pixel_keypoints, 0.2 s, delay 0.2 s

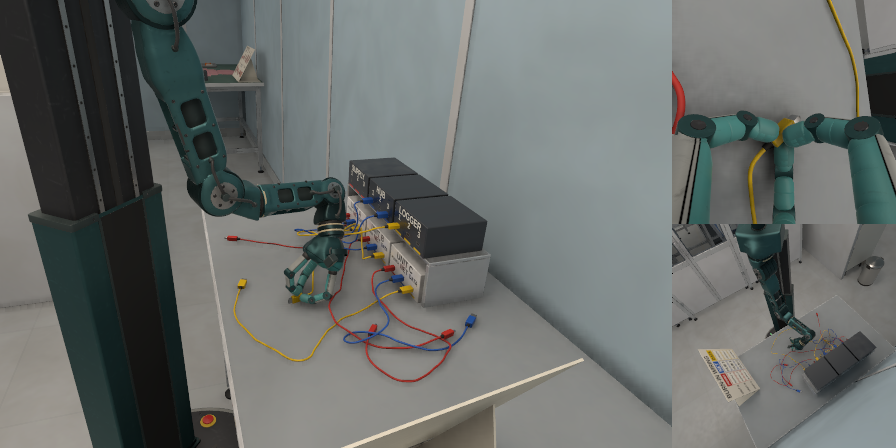R -88 164 1022, -54 84 3, -79 -52 32, 7, tips 0 -14 137, 7 4 133, -12 7 137. Base. Camera 596, 3 -90 -42

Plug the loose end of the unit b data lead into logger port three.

R489529493463601494456594491t500507496i497498498m510494493 B500500500
